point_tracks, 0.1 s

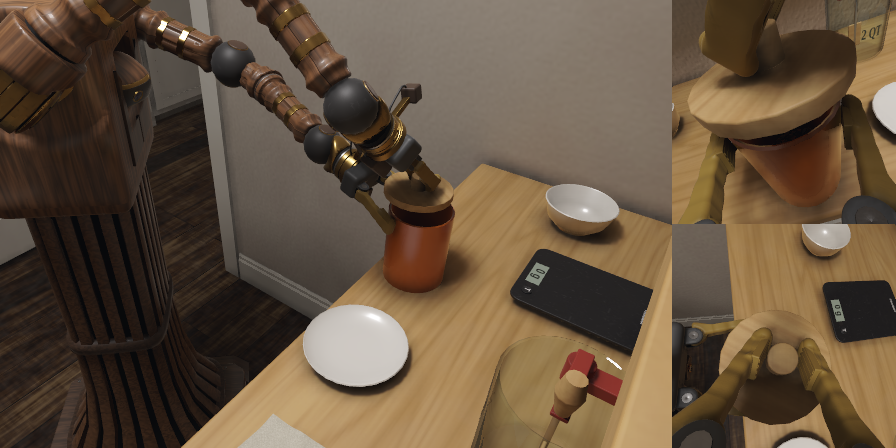R 139 -79 825, 57 36 74, 55 50 -67, 25. L 124 -23 880, 71 60 -37, -67 43 -60, 99. Camera 617, 2 -81 -58
0: (384.0, 138.0, 0.737)
1: (412.5, 168.1, 0.840)
2: (430.9, 180.2, 0.810)
10: (356.5, 170.4, 0.924)
11: (385.9, 224.6, 0.844)
12: (426.9, 196.0, 0.916)

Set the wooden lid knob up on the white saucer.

0: (382.7, 138.7, 0.732)
1: (416.6, 172.1, 0.827)
2: (424.8, 177.6, 0.814)
10: (356.6, 171.5, 0.925)
11: (385.8, 225.8, 0.844)
12: (427.1, 197.0, 0.916)
